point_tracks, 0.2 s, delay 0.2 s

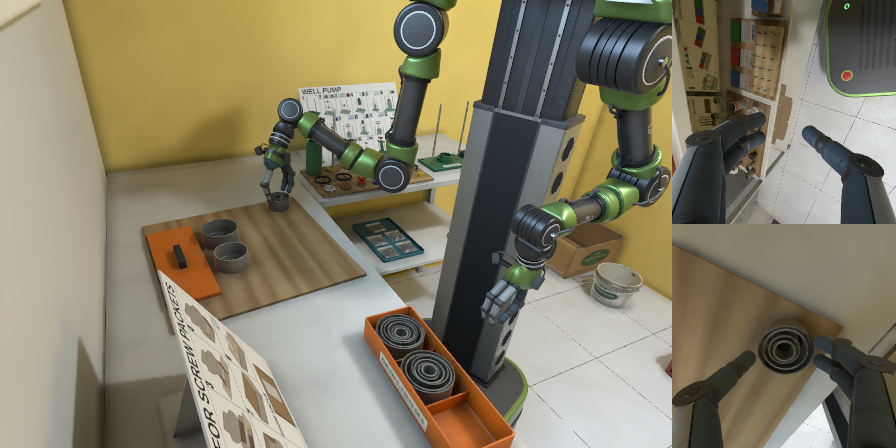R -177 -98 1315, -4 86 51, 53 -41 74, 63, tips 0 -40 145, 12 40 147, -12 40 147. L 371 213 993, -43 87 25, 75 19 63, 40, tips 0 29 145, 12 -28 147, -12 -28 147. Base. Camera 1450, 4 -86 -51
0: (275.6, 153.7, 1.254)
1: (268.0, 195.9, 1.284)
2: (285.1, 186.1, 1.346)
3: (0.000, -0.040, 0.145)
4: (0.012, 0.040, 0.147)
5: (-0.012, 0.040, 0.147)
10: (524.3, 271.7, 0.964)
11: (502.9, 316.4, 1.012)
12: (489.5, 314.9, 0.974)
13: (0.000, 0.029, 0.145)
14: (0.012, -0.028, 0.147)
15: (-0.012, -0.028, 0.147)
base: (0.000, 0.000, 0.000)

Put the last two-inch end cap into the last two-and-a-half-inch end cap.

0: (275.6, 155.7, 1.258)
1: (267.1, 198.3, 1.284)
2: (285.8, 187.6, 1.352)
3: (0.000, -0.045, 0.145)
4: (0.012, 0.044, 0.147)
5: (-0.012, 0.043, 0.147)
10: (524.4, 271.6, 0.964)
11: (502.9, 316.3, 1.012)
12: (489.5, 314.8, 0.975)
